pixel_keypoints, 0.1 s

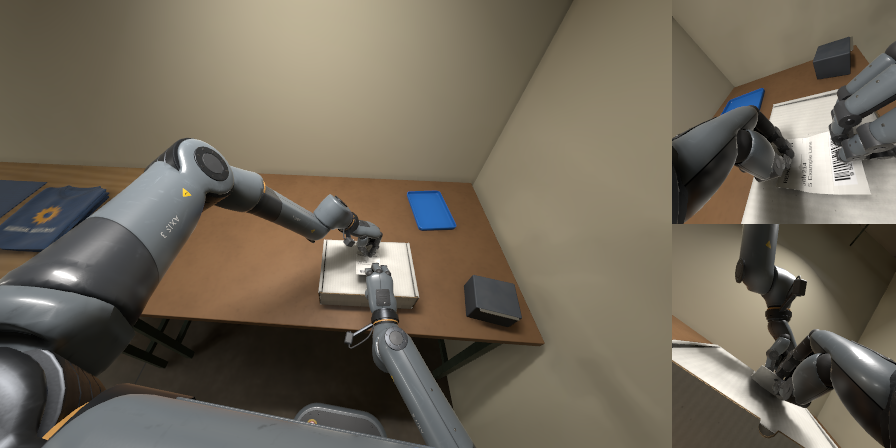R 99 142 705, -1 -19 98, -1 -98 -19, 0, tips 18 37 123, 24 49 124, 6 49 124, -13 48 121. L 106 92 779, 7 77 63, -91 31 -28, 0, tips 14 -42 121, 24 -49 124, 6 -45 64, -14 -43 56. Base. Head 9 49. Camera 746, 0 -66 -75

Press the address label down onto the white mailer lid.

R540600501533576501533567501t502509497i500495498m500497498r500500500 L532497496529542495534539495t503492499i499508497m500500500r500500500 B500500500
